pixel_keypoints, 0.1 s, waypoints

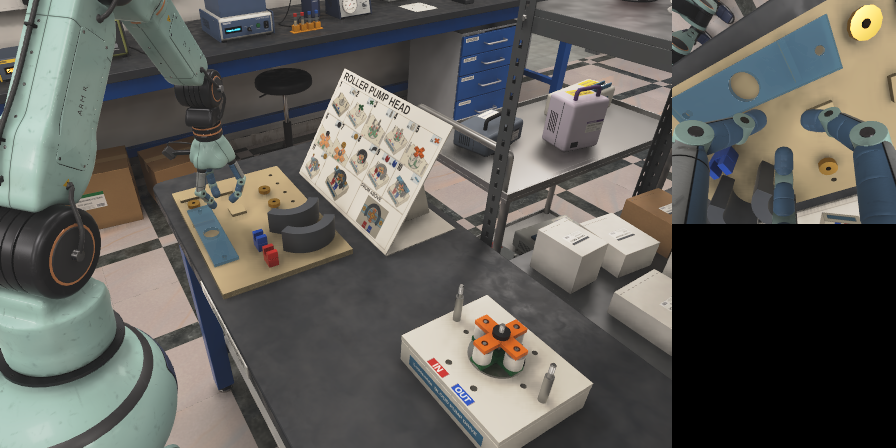R -259 -60 1144, 3 82 57, 47 -52 71, 35, tips 0 -26 146, 22 13 146, -22 13 146. Base. Camera 691, -3 -82 -58

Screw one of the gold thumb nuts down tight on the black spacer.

R356380544358457544372442539i500500500m500500500 B500500500
